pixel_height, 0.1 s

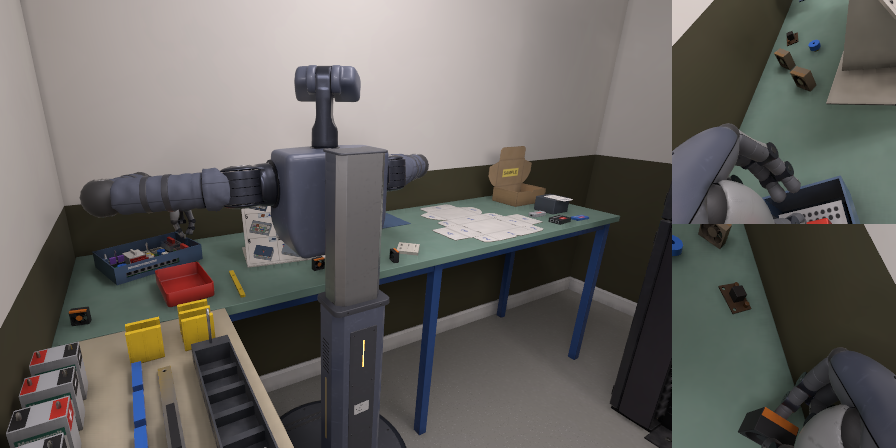R -7 453 1668, 16 99 -5, -94 17 31, 7, tips 15 30 124, 16 61 125, 7 44 64, -10 41 57, -21 41 51. L -526 448 1283, 17 98 -8, -50 1 -87, 16, tips 15 -32 125, 24 -62 125, 6 -62 125, -10 -40 66, -21 -40 59. Base. Camera 547, 0 31 95, 100 -1 0

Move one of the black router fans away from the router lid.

R342205101500486502493t501509498i501491497m500501499r499501500l500500500 L184231100500500500501t500500500i500500500m500501500r500499499l500500500
